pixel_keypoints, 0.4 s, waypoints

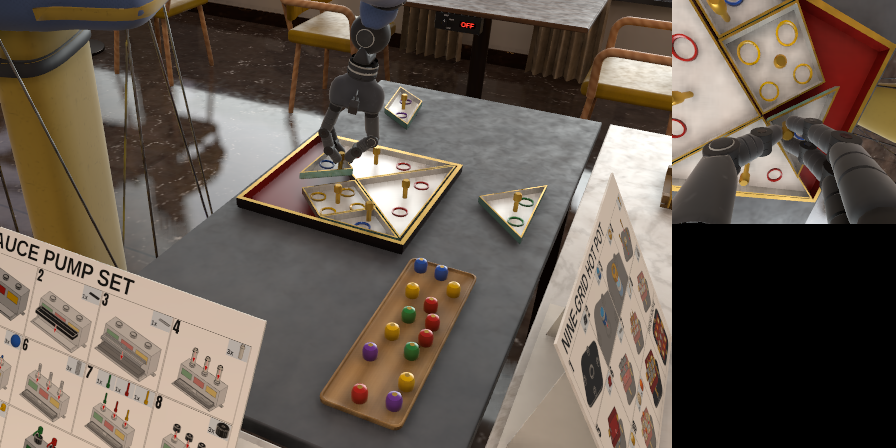R 18 -152 1465, -18 80 58, -96 -26 6, 1, tips 0 -13 176, 15 12 179, -15 10 178. Base. Camera 737, 2 -85 -53

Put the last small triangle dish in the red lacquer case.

R519319501511395502505393501t500511495i500492497m500492496 B500500500
